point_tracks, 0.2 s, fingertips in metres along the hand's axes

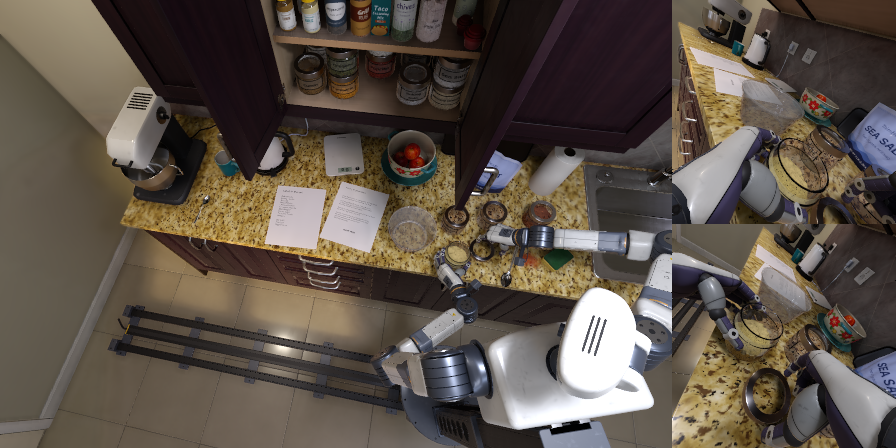R 579 84 1387, 6 42 91, -82 -50 29, 53, tips 15 0 124, 16 91 125, 6 44 74, -10 40 66, -22 39 60. L 448 126 1383, 50 -54 68, 85 45 -27, 86, tips 14 4 124, 21 -97 125, 4 -97 125, -13 -93 121, -27 -94 108. Base. Camera 1389, -6 -42 -91
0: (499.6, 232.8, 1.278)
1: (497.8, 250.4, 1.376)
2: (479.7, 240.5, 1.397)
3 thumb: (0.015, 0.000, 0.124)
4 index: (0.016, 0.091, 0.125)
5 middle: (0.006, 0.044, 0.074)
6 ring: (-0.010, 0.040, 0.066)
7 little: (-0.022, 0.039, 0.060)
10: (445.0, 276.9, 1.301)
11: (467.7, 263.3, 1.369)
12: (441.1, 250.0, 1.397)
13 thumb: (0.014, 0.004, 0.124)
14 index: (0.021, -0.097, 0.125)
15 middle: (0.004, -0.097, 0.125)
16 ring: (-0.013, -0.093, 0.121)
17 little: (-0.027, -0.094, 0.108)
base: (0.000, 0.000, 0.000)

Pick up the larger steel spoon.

0: (510.0, 235.3, 1.277)
1: (505.7, 251.4, 1.378)
2: (491.0, 243.9, 1.394)
3 thumb: (0.015, 0.011, 0.114)
4 index: (0.016, 0.078, 0.108)
7 little: (-0.021, 0.039, 0.060)
10: (445.2, 277.0, 1.300)
11: (466.0, 262.4, 1.370)
12: (443.2, 250.9, 1.394)
13 thumb: (0.017, -0.037, 0.122)
14 index: (0.021, -0.072, 0.126)
15 middle: (0.004, -0.085, 0.125)
16 ring: (-0.012, -0.086, 0.122)
17 little: (-0.027, -0.094, 0.107)
